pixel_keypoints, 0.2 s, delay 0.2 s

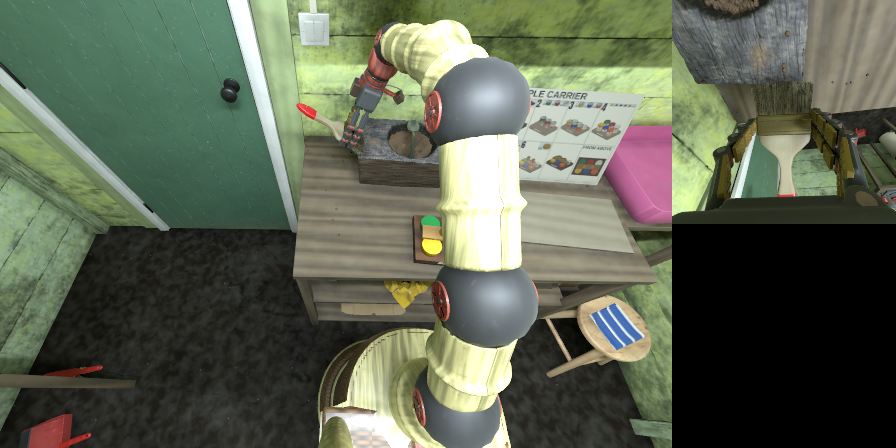R 38 -284 882, -33 45 83, -10 86 -50, 86. Base. Head 2 60. Camera 1630, 0 -50 -87

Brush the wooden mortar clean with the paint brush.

R527320514513352505511379520 B500500500
